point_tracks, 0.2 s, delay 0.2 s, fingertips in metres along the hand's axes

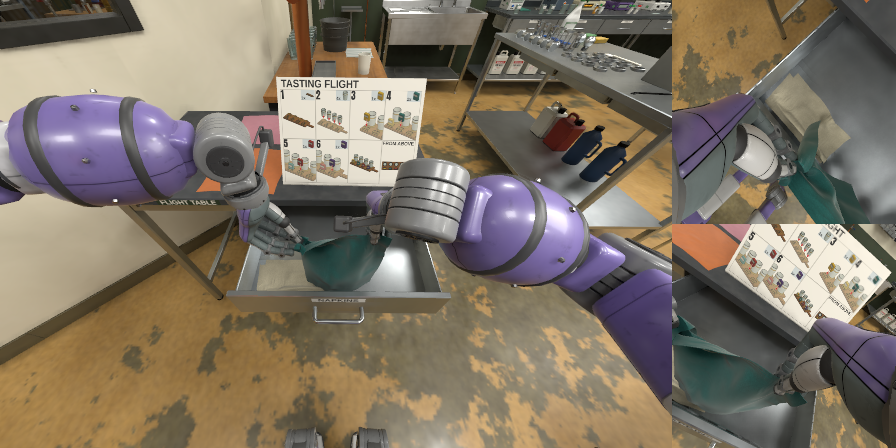R 73 24 439, 0 64 77, 0 -77 64, 0, tips 14 42 126, 22 51 126, 3 50 126, -13 47 122. L -88 34 458, 67 53 52, 74 -37 -56, 0, tips 15 -36 125, 22 -49 125, 3 -47 126, -12 -47 122. Base. Head 0 50. Camera 1330, 0 -64 -76
0: (382.7, 188.8, 0.347)
1: (373.0, 239.5, 0.433)
2: (371.9, 231.3, 0.446)
3 thumb: (0.014, 0.042, 0.126)
4 index: (0.022, 0.051, 0.126)
5 middle: (0.003, 0.050, 0.126)
6 ring: (-0.013, 0.047, 0.122)
10: (239.7, 206.1, 0.395)
11: (295.0, 238.1, 0.452)
12: (288.8, 241.3, 0.463)
13 thumb: (0.015, -0.036, 0.125)
14 index: (0.022, -0.049, 0.125)
15 middle: (0.003, -0.047, 0.126)
16 ring: (-0.012, -0.047, 0.122)
base: (0.000, 0.000, 0.000)
head: (-0.001, 0.871)

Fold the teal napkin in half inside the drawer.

0: (378.5, 207.2, 0.363)
1: (369.9, 252.8, 0.448)
2: (369.0, 244.5, 0.461)
3 thumb: (0.016, 0.058, 0.121)
4 index: (0.021, 0.042, 0.122)
5 middle: (0.004, 0.045, 0.124)
10: (239.3, 223.0, 0.410)
11: (292.9, 252.0, 0.467)
12: (287.0, 254.8, 0.478)
13 thumb: (0.016, -0.050, 0.121)
14 index: (0.020, -0.041, 0.122)
15 middle: (0.004, -0.043, 0.124)
16 ring: (-0.012, -0.048, 0.122)
